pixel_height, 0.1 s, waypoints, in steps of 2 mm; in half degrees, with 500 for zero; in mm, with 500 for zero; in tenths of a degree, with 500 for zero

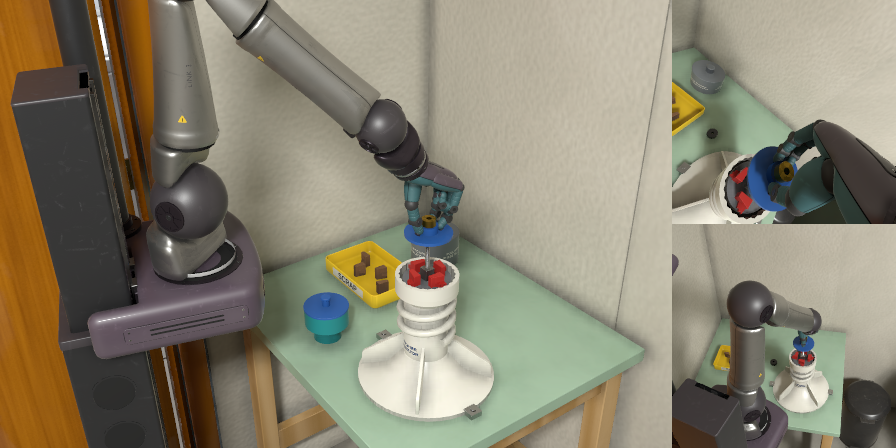R 128 618 1107, 0 100 0, 80 1 60, 23, tips 15 26 124, 25 63 125, 6 64 125, -10 42 56, -22 42 51. Base. Camera 1577, -2 48 87, 100 4 0

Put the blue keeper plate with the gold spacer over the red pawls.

R427228474500498500486t502518495i498492497m500492497r500499501l500500500 B500500500
